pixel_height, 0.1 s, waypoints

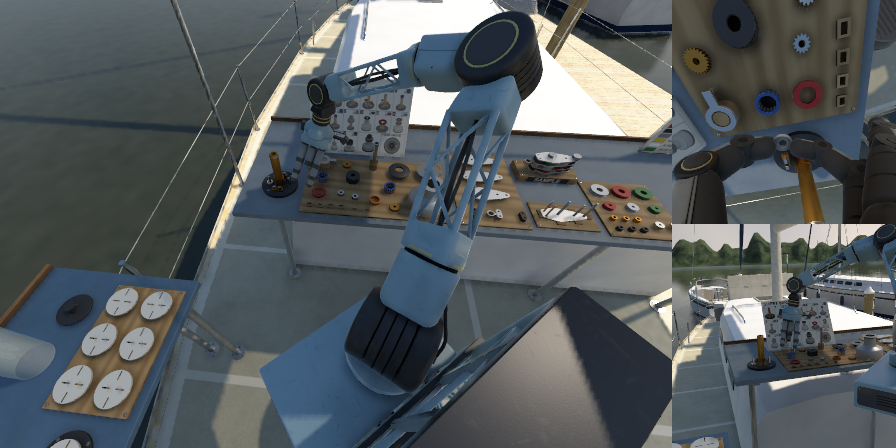R -79 665 799, -18 98 3, -35 -4 -93, 16, tips 0 -22 158, 30 111 168, 0 17 160, -30 111 168. Base. Camera 770, 0 79 61, 100 0 0

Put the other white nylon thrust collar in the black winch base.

R306164094500493500486t500502499i500503497m500498499r500504497 B500500500
